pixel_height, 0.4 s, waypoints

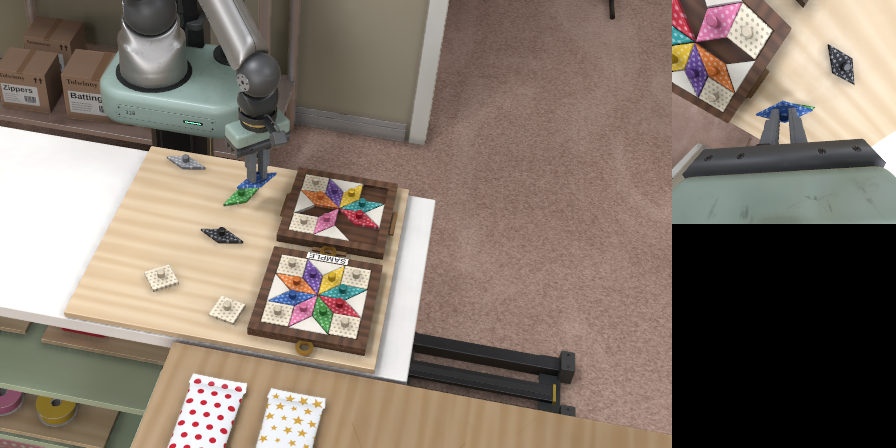R -71 1171 1387, 0 100 1, -84 0 -55, 13. Camera 1265, 5 68 73, 100 -7 0

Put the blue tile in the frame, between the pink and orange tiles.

R302184089500525500487
